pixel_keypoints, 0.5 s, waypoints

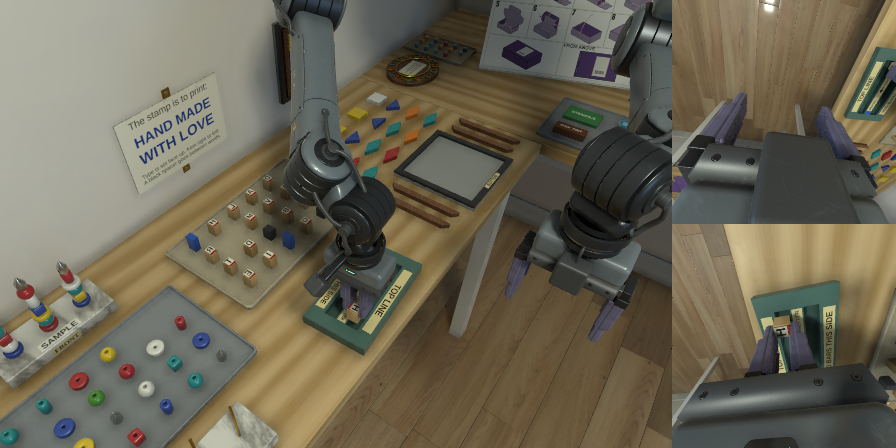R 35 128 801, 0 70 72, -84 -39 38, 19. L 268 100 615, 0 70 71, -80 -43 43, 94. Base. Camera 725, -1 -70 -71

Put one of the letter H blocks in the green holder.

R523560524528637523512623519 L750520500 B500500500
